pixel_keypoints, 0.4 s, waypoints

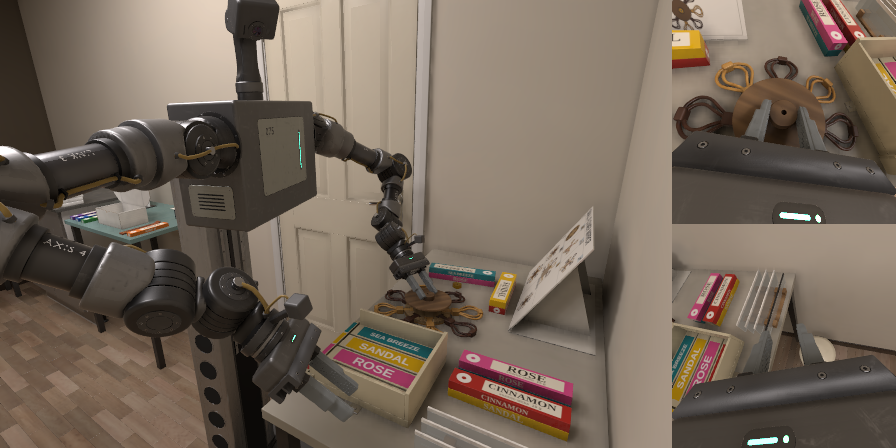R 12 235 498, 78 63 4, -19 30 -93, 36. L 264 199 1063, 45 76 -47, -85 18 -50, 36. Base. Camera 1423, -4 -95 -30

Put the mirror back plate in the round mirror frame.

R439676500 L568558504583611507595604502 B500500500
